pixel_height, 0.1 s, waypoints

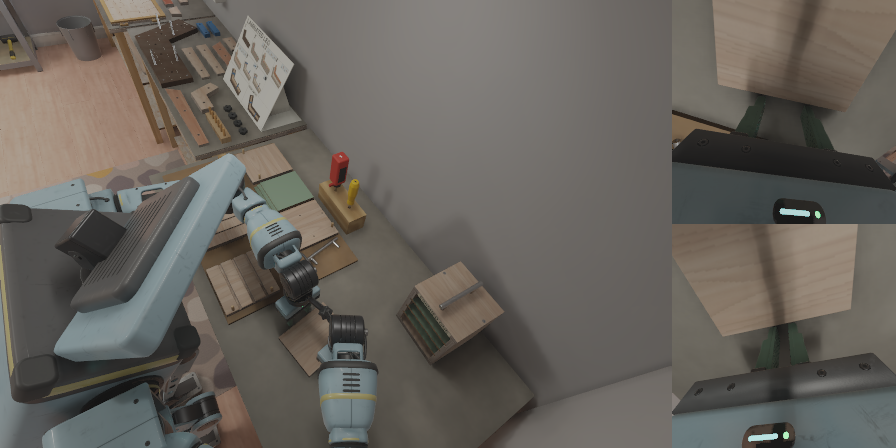R 102 927 259, 1 100 -1, 74 0 67, 14. L -6 927 378, 1 100 -1, -73 0 -68, 50. Base. Camera 944, 9 79 60, 99 -11 0

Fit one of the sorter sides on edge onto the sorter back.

R336357031500500500500 L297312031500500500500 B500500500
